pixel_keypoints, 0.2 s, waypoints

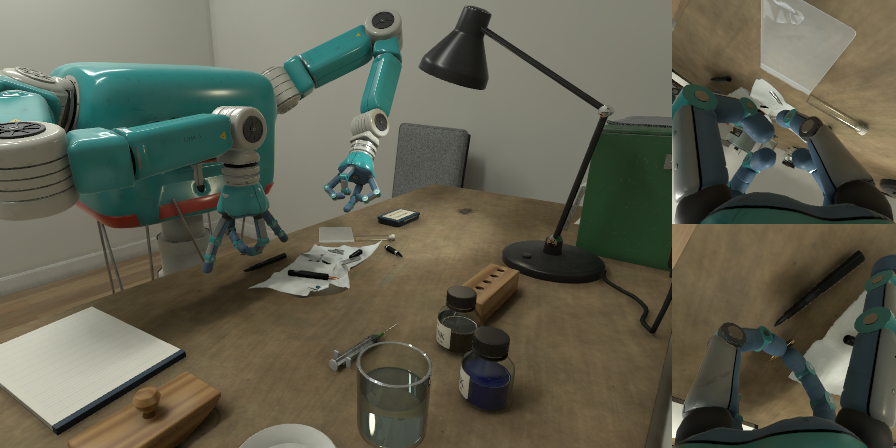R -153 52 743, 1 95 31, 77 19 -61, 1, tips 0 -7 111, 87 0 116, 0 8 111, -80 0 120. L 25 -37 930, -26 90 -36, 30 43 85, 6, tips 0 0 123, 20 0 91, 0 -19 91, -19 0 91. Camera 315, -1 -95 -31

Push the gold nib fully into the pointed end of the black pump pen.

R404443507406542505412545509t500503497i500500500m500495496r500500500 L523403500512478503509468497t500501501i499500500m500499500r501500500
